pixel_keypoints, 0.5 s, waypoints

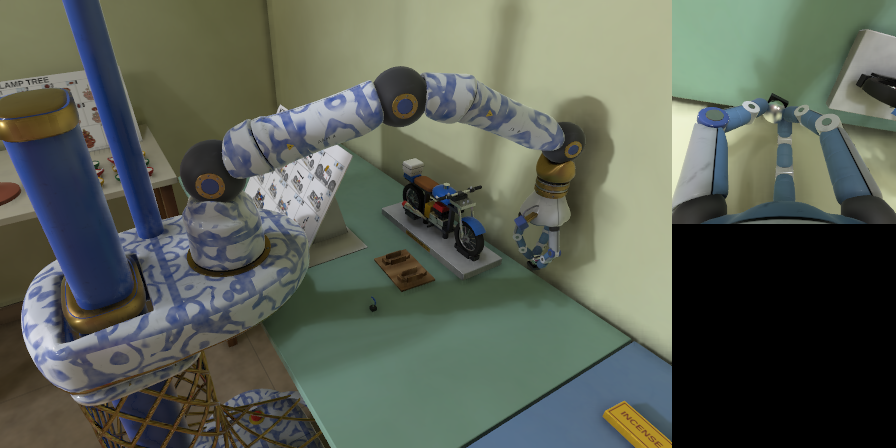R 422 63 952, 3 84 54, -17 -53 83, 14, tips 0 -29 147, 7 3 146, -7 5 147. Base. Camera 674, -3 -84 -54

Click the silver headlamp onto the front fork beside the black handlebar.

R709409458693491469698486452t500510497i491493494m508491494 B500500500
